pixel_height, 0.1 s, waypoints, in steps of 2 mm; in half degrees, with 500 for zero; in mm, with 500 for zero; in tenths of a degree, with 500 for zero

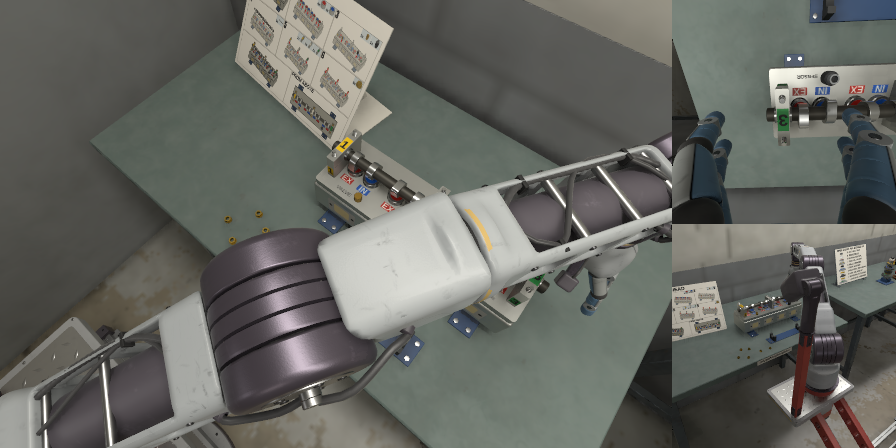R 315 555 185, 0 100 0, -76 0 65, 126, tips 19 -74 147, 18 73 147, -18 73 147, -18 -73 147. Base. Camera 1639, -1 91 42, 100 1 0

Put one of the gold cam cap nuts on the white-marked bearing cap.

R544264546500502500492t500511500i500495500m500495500r500505500 B500500500
